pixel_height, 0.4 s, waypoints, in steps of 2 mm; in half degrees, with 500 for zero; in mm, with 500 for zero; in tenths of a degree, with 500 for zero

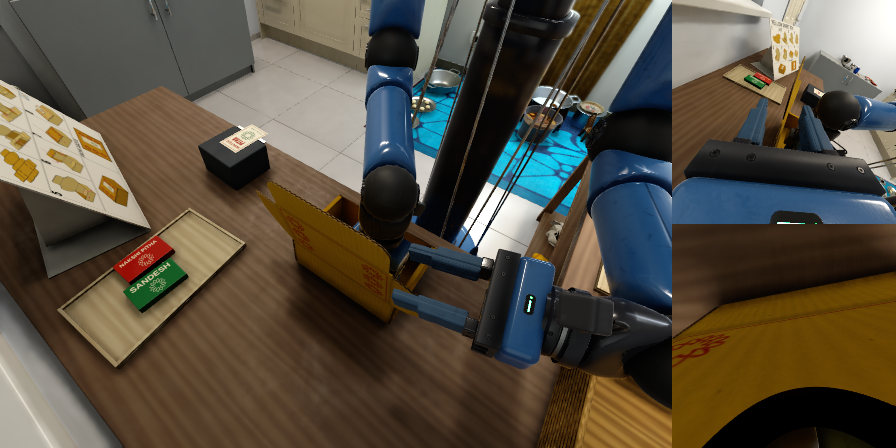R 79 526 297, 0 100 0, -80 0 60, 65. L 90 304 172, -87 20 46, 40 -25 88, 44. Base. Camera 1308, 2 78 63, 100 -2 0

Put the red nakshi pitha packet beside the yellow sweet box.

R371248432499500500500 L412275502 B500500500
